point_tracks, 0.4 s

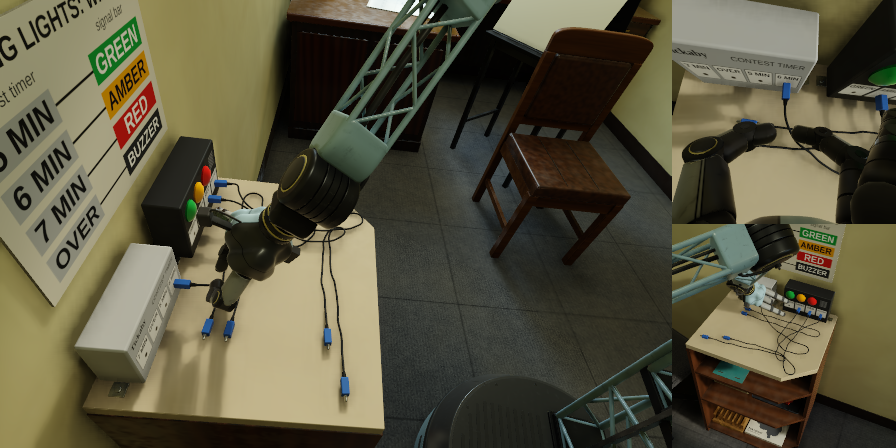R -204 92 657, -66 50 57, -1 -76 65, 18, tips 0 -22 158, 30 124 157, 0 20 160, -30 125 157. Camera 628, 11 -69 -71
0: (253.8, 244.0, 0.588)
1: (214.5, 285.8, 0.645)
2: (218.8, 267.1, 0.669)
3: (0.000, -0.022, 0.158)
4: (0.030, 0.124, 0.157)
5: (0.000, 0.020, 0.160)
6: (-0.030, 0.125, 0.157)

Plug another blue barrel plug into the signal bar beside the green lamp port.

0: (278.0, 231.5, 0.593)
1: (242.9, 286.5, 0.636)
2: (239.5, 268.5, 0.660)
4: (0.030, 0.125, 0.157)
6: (-0.030, 0.124, 0.157)
